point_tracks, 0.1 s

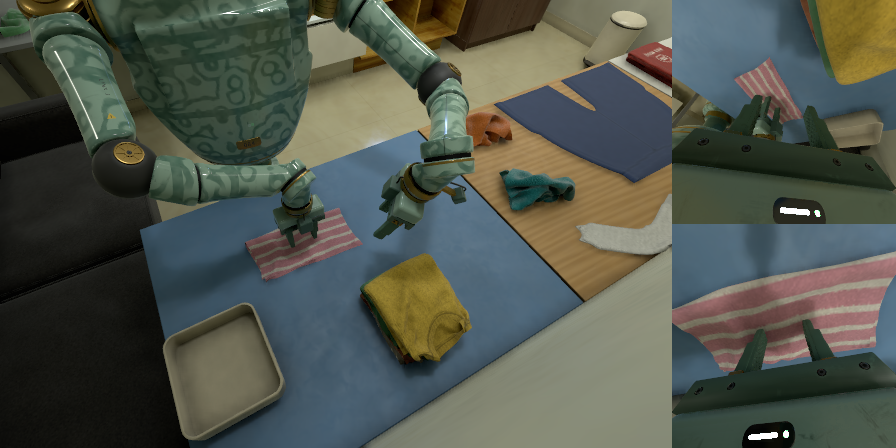R -85 35 846, 1 60 80, 90 -36 26, 51. L 97 -8 682, -36 45 82, -24 80 -55, 59. Base. Camera 746, 2 -56 -83
0: (297.1, 206.8, 0.750)
1: (288.9, 241.9, 0.837)
2: (314.3, 231.6, 0.856)
10: (414.4, 187.7, 0.584)
11: (379.0, 234.6, 0.660)
12: (385.0, 204.3, 0.703)
base: (0.000, 0.000, 0.000)

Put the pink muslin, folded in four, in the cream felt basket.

0: (297.2, 207.6, 0.752)
1: (289.0, 242.5, 0.839)
2: (314.4, 232.3, 0.857)
10: (414.3, 187.7, 0.584)
11: (378.9, 234.6, 0.660)
12: (384.9, 204.3, 0.703)
